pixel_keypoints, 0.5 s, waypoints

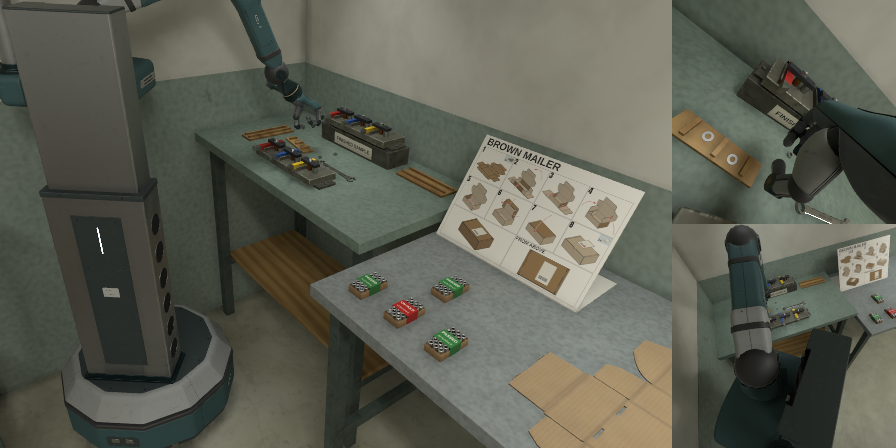R -94 -321 1772, -2 86 50, 89 -21 40, 12, tips 17 28 107, 17 66 108, 7 44 74. Base. Camera 1536, 4 -87 -50

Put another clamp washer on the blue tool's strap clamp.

R469308509464361508473359509t500500500i500500500m500500500 B500500500
